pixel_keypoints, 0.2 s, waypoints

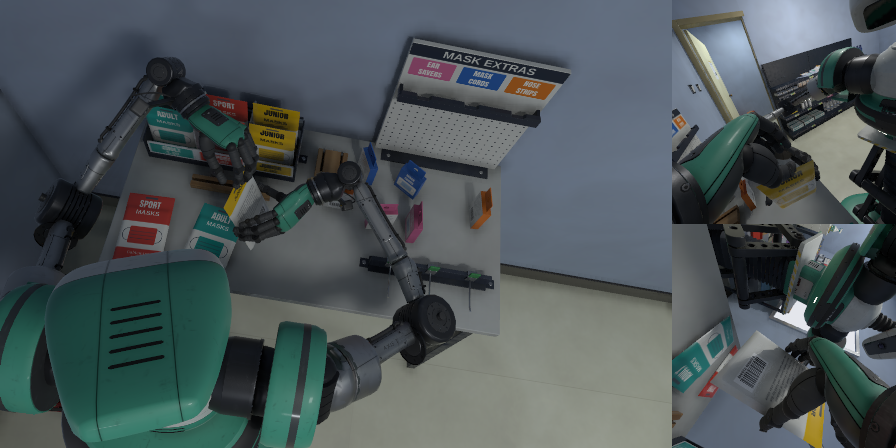R -177 -28 1141, -93 -15 33, -28 88 -38, 96, tips 16 -13 123, 21 108 123, 4 108 125, -12 107 121, -28 101 104. L -200 -85 1019, 8 82 56, -89 -19 41, 21, tips 15 -29 124, 21 -65 125, 4 -65 125, -13 -66 122, -27 -67 110. Base. Camera 2043, 13 -40 -91

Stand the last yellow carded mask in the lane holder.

R468489501423444493408513498t499519504i500490503m501493501r500497501l500500500 L381344500386429499402434501t500499500i500500500m500500500r500500500l500500500 B500500500
